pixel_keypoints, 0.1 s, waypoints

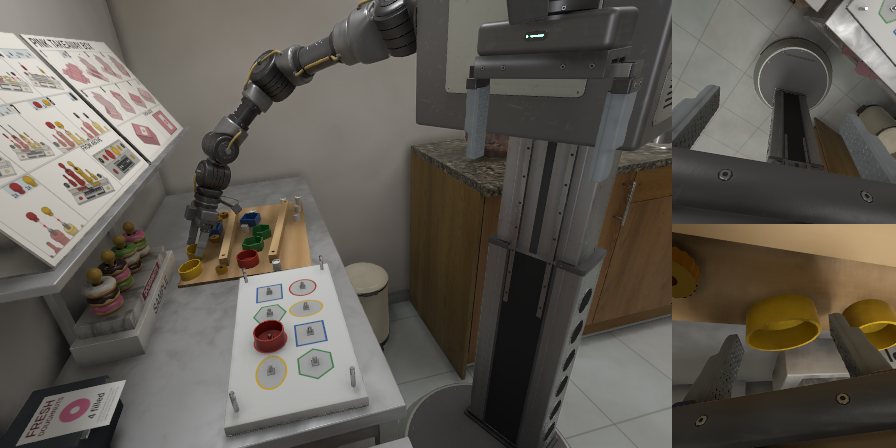R -394 63 1007, -30 94 18, 55 33 -77, 78. L 193 -68 356, 8 90 44, -61 -30 73, 110. Base. Camera 506, -8 -90 -44

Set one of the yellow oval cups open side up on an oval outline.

R370476505355527504365546504 L713190500 B500500500
